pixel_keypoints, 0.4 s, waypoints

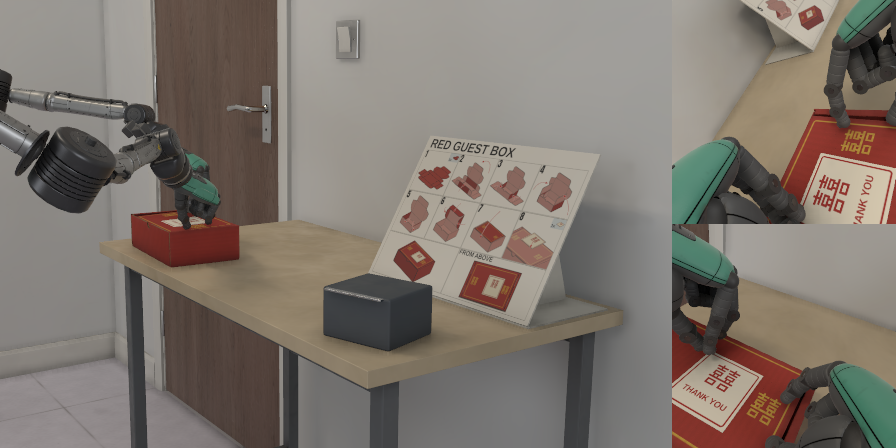R -286 0 1724, -24 82 51, 78 -15 60, 11, tips 18 44 123, 21 93 125, 7 45 63, -10 43 56, -21 41 51. L -304 -37 1855, 5 99 13, -99 3 17, 0, tips 14 -40 123, 23 -48 125, 5 -49 125, -10 -42 59, -22 -40 53. Base. Camera 1146, 1 -98 -18

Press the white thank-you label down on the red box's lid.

R363428502348508503360506501t498499501i500500500m500500500r500500500l500500500 L352389501351474502363473502t500499499i500498500m500500500r500500500l500500501 B500499500
